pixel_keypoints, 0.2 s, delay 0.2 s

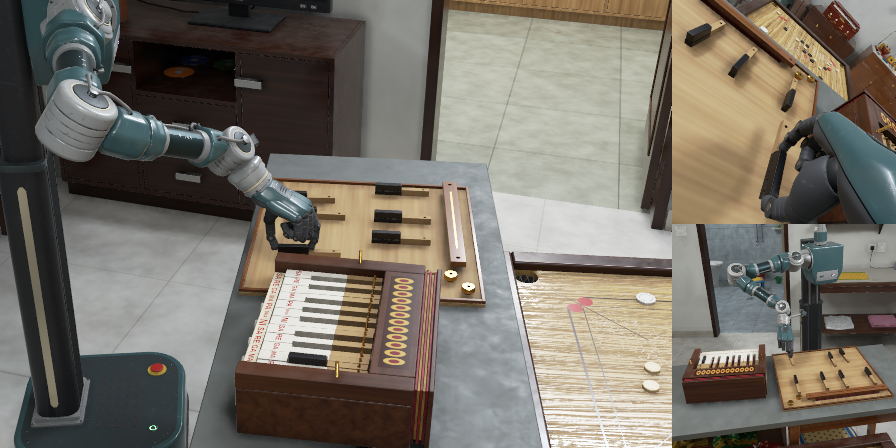R -79 37 1761, 3 87 48, 99 3 -11, 35, tips 15 12 124, 20 80 125, 6 43 74, -10 40 66, -21 39 60. Base. Camera 960, 2 -87 -49

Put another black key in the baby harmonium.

R454422492447509491467509492t502511499i501487498m500500499r500500500l500500500 B500500500
